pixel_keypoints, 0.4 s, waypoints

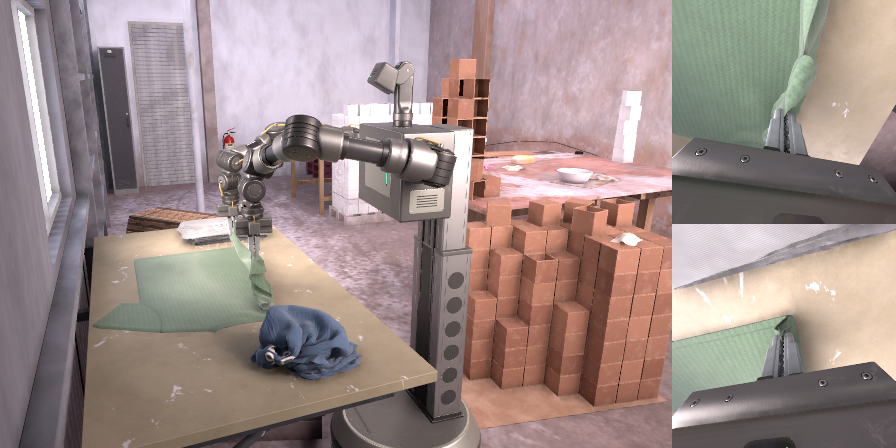R -408 33 2072, 1 96 27, 92 -11 37, 3. L -253 95 1625, 0 96 27, 96 -7 26, 4. Base. Camera 1467, 0 -96 -27

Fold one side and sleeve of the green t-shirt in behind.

R392469498392513499394513497 L402499492407555491402555494 B500500500
